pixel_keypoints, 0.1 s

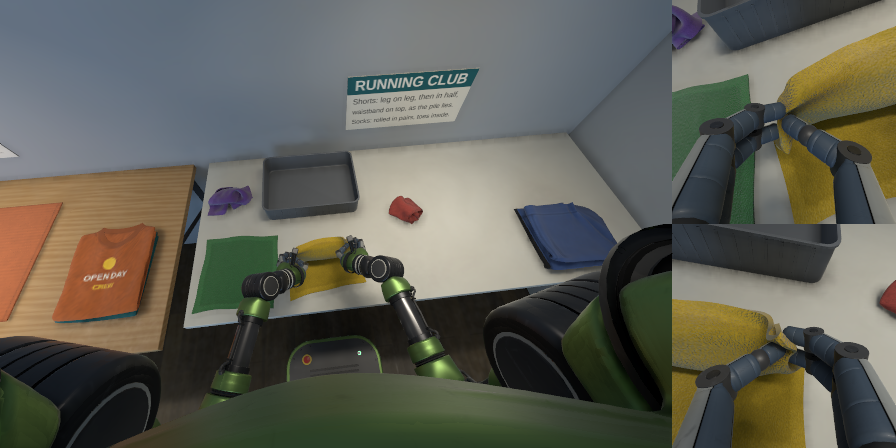R 46 73 919, -11 -34 93, 94 -34 -1, 0, tips 0 -6 141, 12 7 144, -12 8 145. L -147 119 896, -10 -28 96, 95 26 17, 0, tips 0 6 141, 12 -7 144, -12 -9 144. Base. Camera 1740, 0 -49 -87

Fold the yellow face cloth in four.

R517530474509516482514513481t500522487i500482490m500480489 L450550477457535482452532483t500478487i500518490m500520490 B500500500
